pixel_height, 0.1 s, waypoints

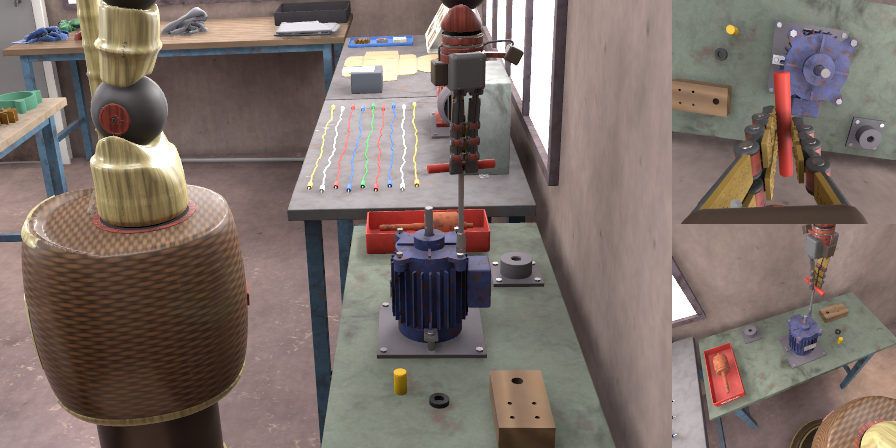R 179 448 1308, 0 100 0, -11 0 99, 13. Base. Camera 796, -2 39 92, 100 5 0

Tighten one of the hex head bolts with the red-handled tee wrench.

R460158349500449500487 B501500500
